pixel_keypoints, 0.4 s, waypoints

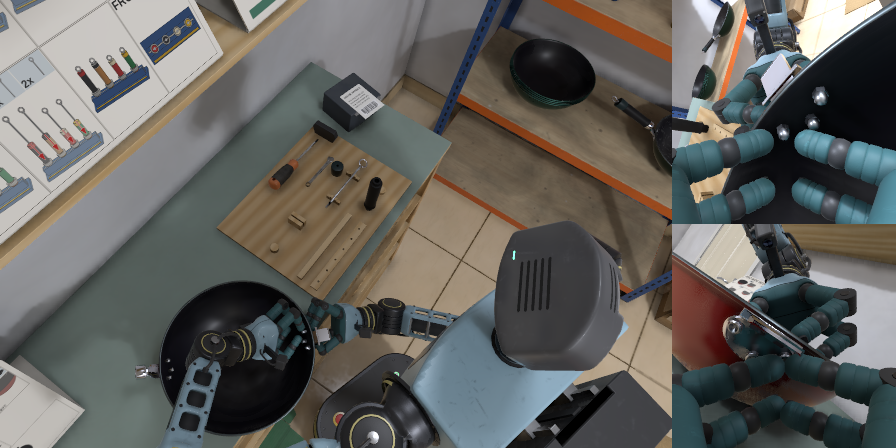R -72 224 1037, -90 4 -43, 2 -99 -13, 0, tips 19 -7 109, 19 8 109, -19 5 109, -19 -7 116. L -78 220 1031, 69 -8 72, -22 92 32, 12, tips 19 14 109, 19 -14 110, -19 -14 109, -19 13 109. Base. Camera 1090, 9 -46 -88

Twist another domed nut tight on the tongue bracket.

Rt500503498i500495496m500499499r500502499 L415668511466674489463658512t500501500i500500500m500500500r500500500 B500500500
